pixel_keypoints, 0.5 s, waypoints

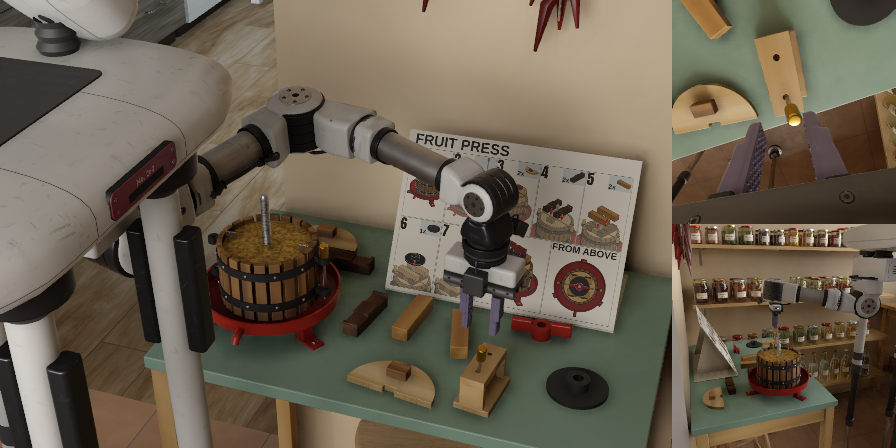R 221 150 1600, 2 85 52, 88 24 -42, 34. Base. Camera 1113, -3 -86 -51

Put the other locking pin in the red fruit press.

R654612500628683510660702513 B500500500
